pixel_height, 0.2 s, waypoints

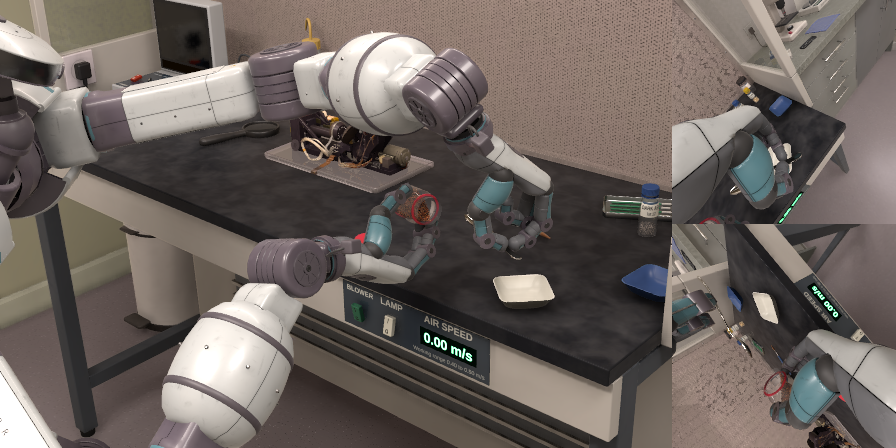R 88 622 1374, 51 -41 75, 50 86 13, 44, tips 22 23 153, 30 87 154, 5 88 154. L 203 621 1234, -13 99 -4, -91 -13 -40, 0, tips 24 -44 134, 28 -66 136, 9 -55 81. Camera 744, -2 42 91, 100 5 0

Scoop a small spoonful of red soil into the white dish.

R415210123499500499486t502532492i500481495m500487496 L496252128500495502501t501491496i501507496m500500498
